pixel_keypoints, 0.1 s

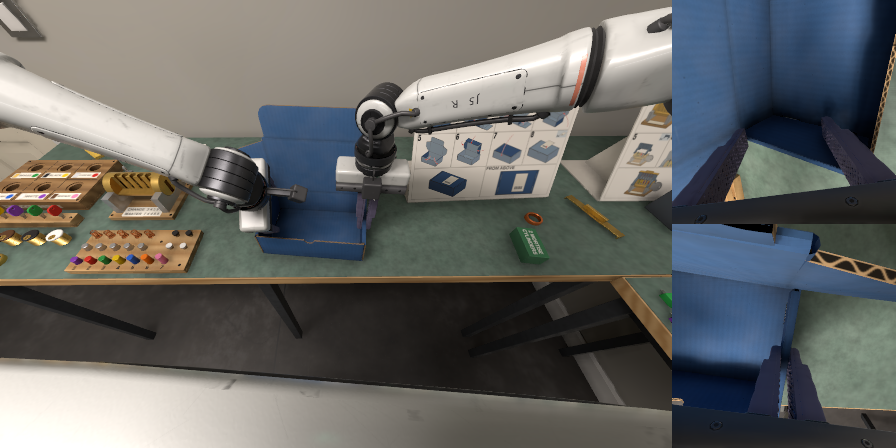R 66 -4 529, 0 61 79, 100 7 -5, 9. L -156 -36 552, -6 10 99, 7 99 -10, 89. Base. Head 4 53. Camera 1332, 0 -61 -79

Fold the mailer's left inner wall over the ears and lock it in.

R534439504524495502532496503 L432469537437514525435453524 B500500500 E500499
